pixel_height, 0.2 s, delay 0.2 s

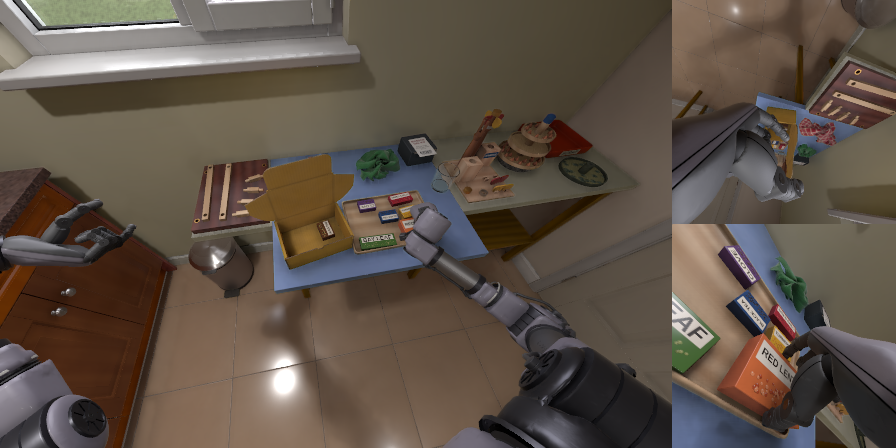R 302 668 443, 38 92 7, -10 -4 99, 49, tips 14 3 125, 24 91 126, 5 43 65, -12 41 58, -27 38 53. L -465 381 271, 49 0 87, -40 -89 22, 37, tips 15 -11 125, 24 -82 126, 5 -44 74, -11 -40 66, -27 -38 60. Base. Head -36 56. Camera 715, 0 83 56, 100 0 0

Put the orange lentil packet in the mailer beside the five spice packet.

R414217102499484497485t503518500i499483500m500501498r500502498l500500499 L112217334500500500501t500500500i500500500m500500500r500500500l500499500 B500500500
